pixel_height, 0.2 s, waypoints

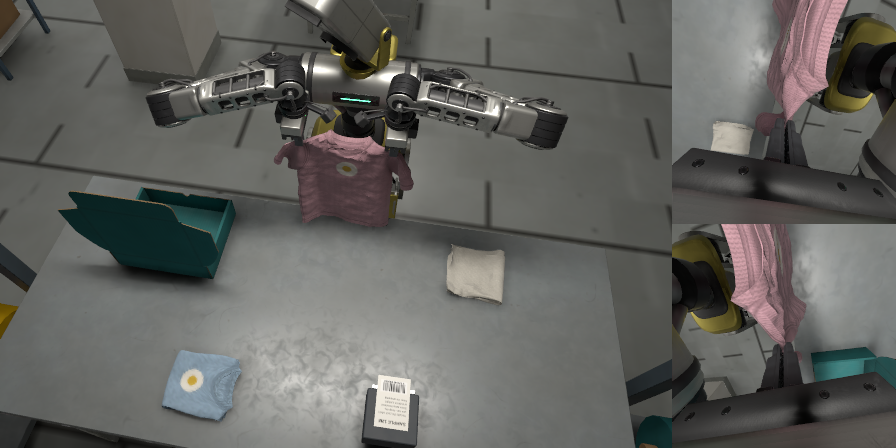R -90 876 806, 2 99 13, -15 13 -98, 2. L 141 876 771, 2 99 14, 15 -14 98, 3. Base. Camera 1207, 0 84 54, 100 0 0

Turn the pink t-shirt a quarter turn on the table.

R298139331500500500502 L393149331500500500502 B500500500
